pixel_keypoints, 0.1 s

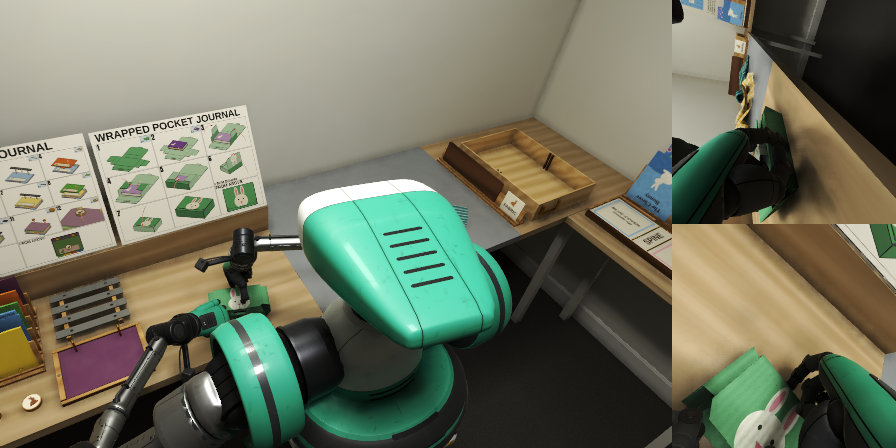R -261 189 1291, 10 89 45, -49 -35 80, 41, tips 15 9 117, 16 85 118, 6 44 74, -10 41 66, -21 39 60. L -312 255 1235, -27 18 95, -91 26 -31, 0, tips 32 -78 95, 29 -110 121, 5 -40 64, -10 -38 59, -22 -38 54. Base. Camera 1066, 10 -74 -67

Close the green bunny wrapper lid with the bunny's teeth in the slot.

R394546500407613498399595503t500499500i499500500m500500501l501500500 L380648500374649500382645500t500500500i499500500m500500500r500500500l500500500 B500500500
